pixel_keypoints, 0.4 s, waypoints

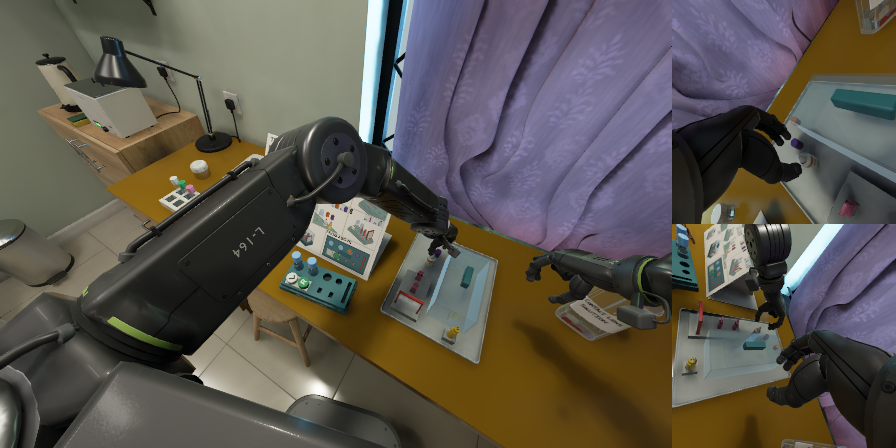R 381 115 437, 0 66 75, -24 -73 64, 31, tips 12 18 104, 20 61 105, 6 61 105, -8 34 55, -18 32 50. L 274 65 646, 0 66 75, -82 42 -38, 33, tips 13 -17 104, 20 -62 105, 5 -62 105, -8 -34 55, -18 -33 50. Base. Head 14 49. Camera 1369, 0 -66 -75

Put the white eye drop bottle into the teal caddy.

R760536500717610504697576496t500499500m500500500r500500500l501500499 L608509567586556557601542560t500501499r500500500l500500500 B500500500 E499500
